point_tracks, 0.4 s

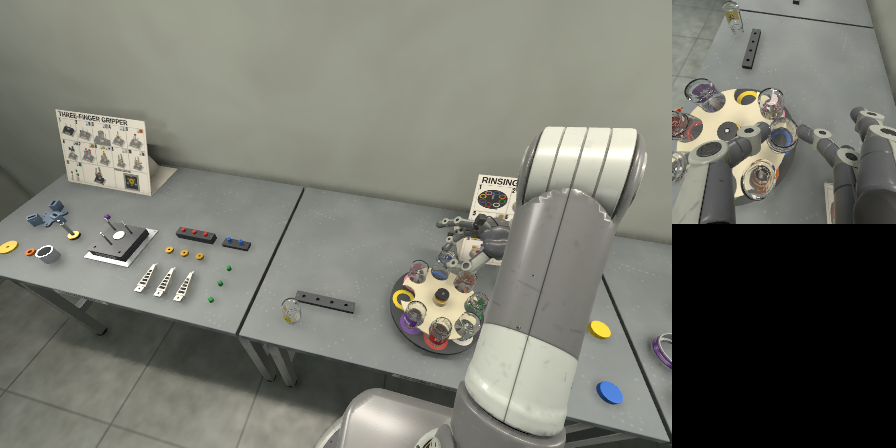R 325 87 833, -65 40 65, 17 -75 63, 34, tips 0 -30 175, 30 95 176, 0 27 178, -30 94 176. Base. Camera 854, 0 -66 -75
0: (491.6, 238.2, 0.755)
1: (450.1, 261.5, 0.816)
2: (448.7, 245.9, 0.850)
3: (0.000, -0.030, 0.175)
4: (0.030, 0.095, 0.176)
5: (0.000, 0.027, 0.178)
6: (-0.030, 0.094, 0.176)
base: (0.000, 0.000, 0.000)

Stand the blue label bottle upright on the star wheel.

0: (490.8, 238.7, 0.759)
1: (449.2, 259.5, 0.823)
2: (448.1, 248.2, 0.848)
3: (0.000, -0.010, 0.168)
5: (0.000, -0.005, 0.164)
